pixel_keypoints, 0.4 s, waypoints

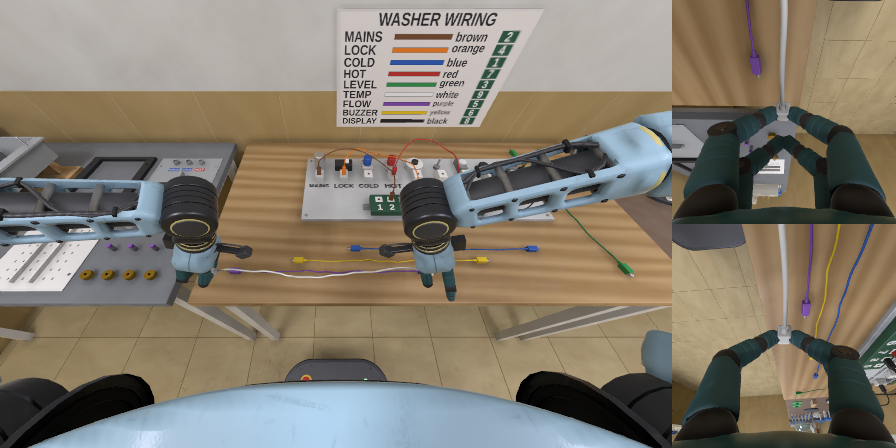R 211 96 478, 39 52 76, 5 -83 55, 8, tips 19 -11 130, 19 13 130, -19 54 133, -19 -57 132. L -287 97 477, -39 54 75, 1 81 -58, 7, tips 19 10 130, 19 -13 130, -19 -5 130, -19 5 130. Base. Camera 561, 0 -58 -81

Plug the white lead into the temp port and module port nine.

R646495394604548442602535434t500515493i500473485m500500500r500500500 L325484414371545448375531440t500479489i500536476m500531477r500469477
